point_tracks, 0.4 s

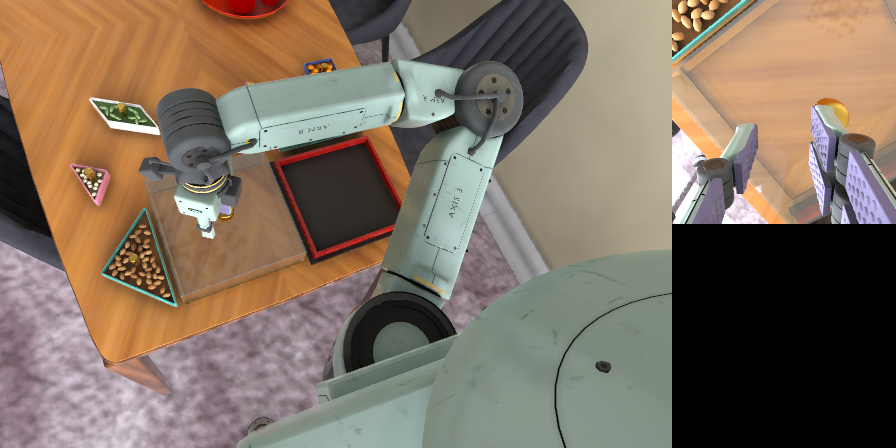R -202 -11 685, -18 37 91, 19 -89 40, 35. Base. Camera 1544, 19 -37 -91
0: (204.3, 182.7, 0.576)
1: (206.3, 231.7, 0.674)
2: (216.8, 201.6, 0.696)
base: (0.000, 0.000, 0.000)

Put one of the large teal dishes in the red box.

0: (138.6, 209.0, 0.583)
1: (140.5, 247.8, 0.682)
2: (170.5, 228.4, 0.703)
